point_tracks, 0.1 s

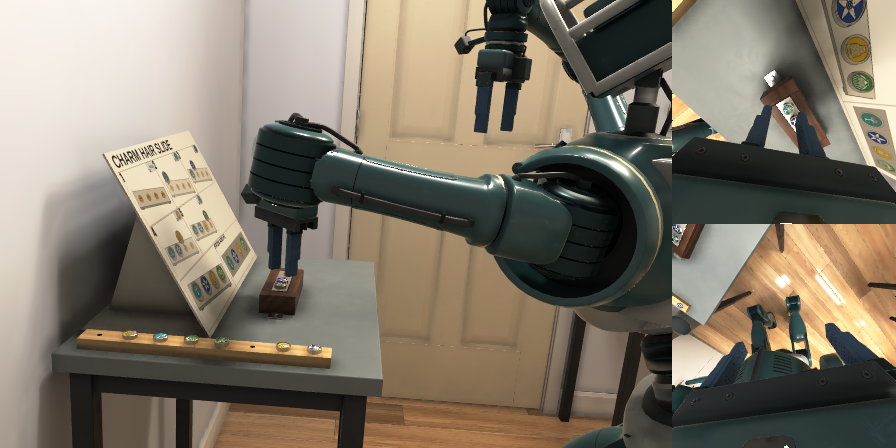R 274 -171 1020, -7 97 23, 58 -15 80, 110. L -89 69 993, -7 97 23, -67 -22 71, 34. Base. Camera 1178, 7 -97 -23
0: (502.8, 51.6, 0.992)
1: (479.1, 124.5, 0.968)
2: (507.0, 123.3, 1.072)
10: (285.6, 194.2, 0.965)
11: (272.2, 260.1, 1.012)
12: (292.0, 268.8, 0.974)
base: (0.000, 0.000, 0.000)

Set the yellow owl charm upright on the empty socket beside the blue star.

0: (502.9, 51.7, 0.992)
1: (479.2, 124.6, 0.968)
2: (507.1, 123.4, 1.071)
10: (285.7, 197.8, 0.931)
11: (277.4, 265.2, 0.983)
12: (286.9, 275.8, 0.935)
